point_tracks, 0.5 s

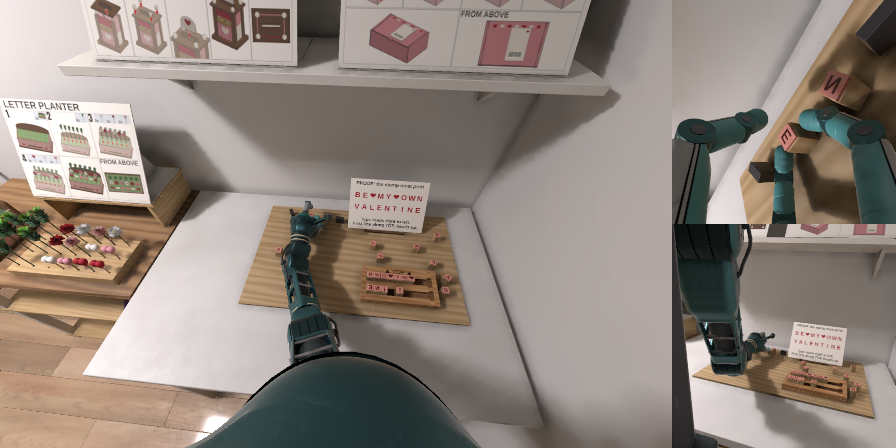R -93 -36 923, 10 -41 91, -4 91 42, 33, tips 0 -26 153, 21 12 153, -22 12 153. Base. Camera 725, 0 -64 -76
0: (302.4, 227.3, 0.814)
1: (309.4, 206.3, 0.912)
2: (309.4, 219.9, 0.934)
3: (0.000, -0.026, 0.153)
4: (0.021, 0.012, 0.153)
5: (-0.022, 0.012, 0.153)
base: (0.000, 0.000, 0.000)

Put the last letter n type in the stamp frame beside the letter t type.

0: (299.6, 216.1, 0.777)
1: (311.2, 196.0, 0.874)
2: (309.0, 210.1, 0.897)
3: (0.000, -0.025, 0.153)
4: (0.022, 0.013, 0.153)
5: (-0.022, 0.013, 0.153)
